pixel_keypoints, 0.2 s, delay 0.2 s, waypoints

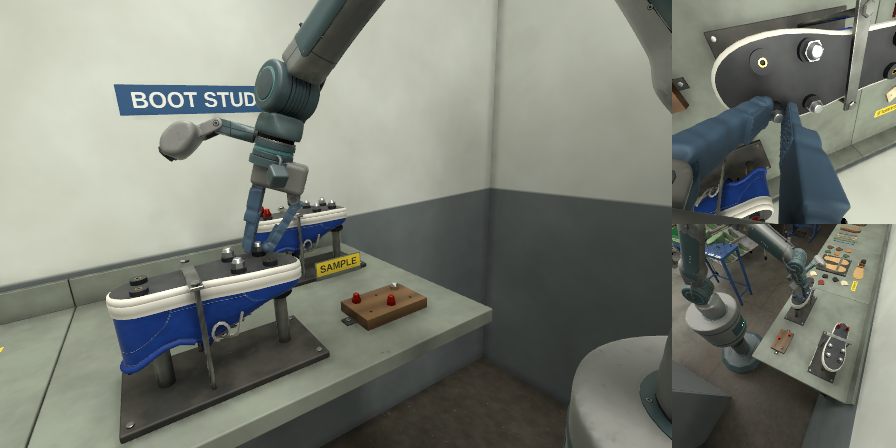R -138 34 571, -26 94 23, -96 -24 -10, 15. Camera 353, -7 -97 -25

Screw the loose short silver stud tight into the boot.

R424427461424533491413521524
